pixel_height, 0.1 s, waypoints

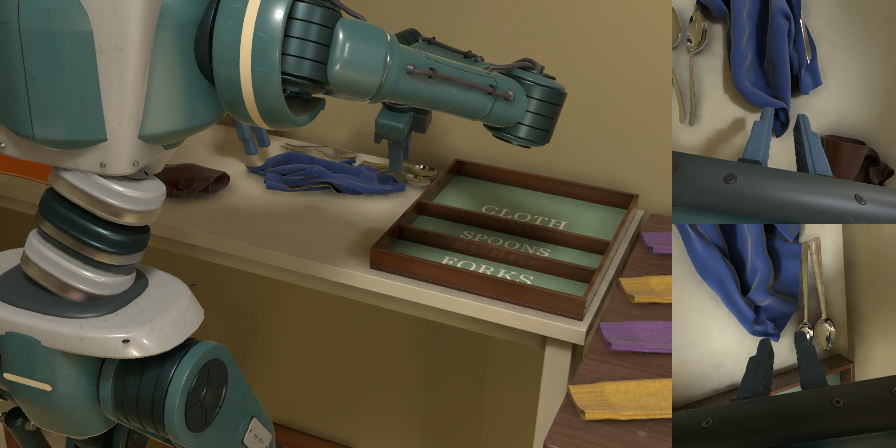R 108 658 1482, 3 94 34, 37 -33 87, 23. L -124 660 1539, 28 96 -8, -58 10 -81, 22. Base. Camera 719, 0 46 89, 100 -1 0

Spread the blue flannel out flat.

R394158062497495501500 L261144061501500500500 B500500500
